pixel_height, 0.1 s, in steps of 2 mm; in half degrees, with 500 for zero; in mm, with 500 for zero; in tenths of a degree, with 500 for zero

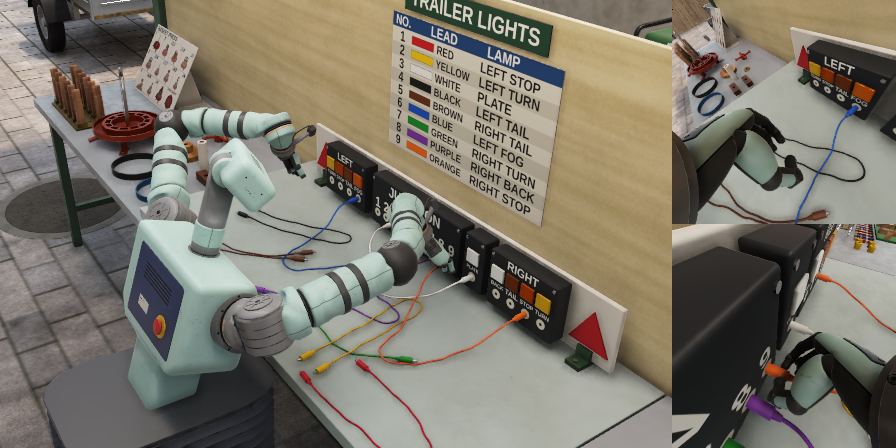R 278 1063 1636, 28 81 52, 52 33 -79, 7, tips 14 25 90, 16 51 91, 6 38 52. L -95 927 1864, 44 90 -7, 38 -26 -89, 12, tips 15 -22 90, 14 -57 91, 5 -37 62. Base. Camera 1918, 0 50 87, 100 0 0

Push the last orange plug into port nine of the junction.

R442259439499503500499t500500500i500500500m500500500 L300177496500500500499t500500500i500500500m500500501 B500500500
